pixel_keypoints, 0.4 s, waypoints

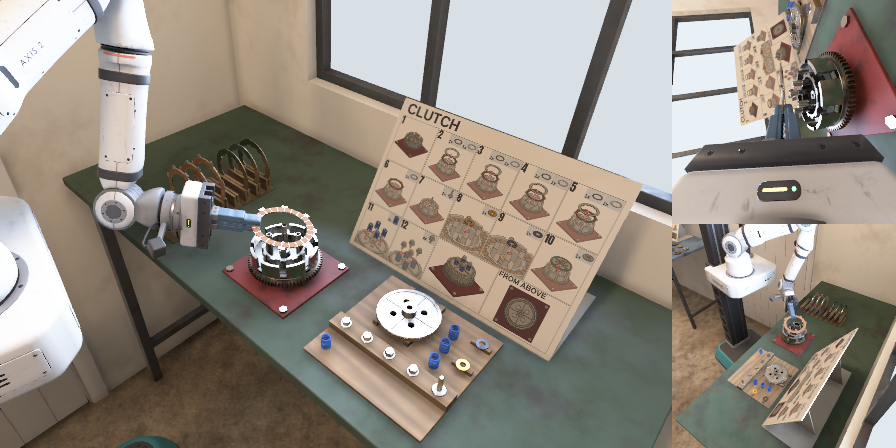R -143 -2 895, 98 13 14, -19 77 61, 2. Camera 672, 1 -78 -62

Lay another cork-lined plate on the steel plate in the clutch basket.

R350497517419505518418516515
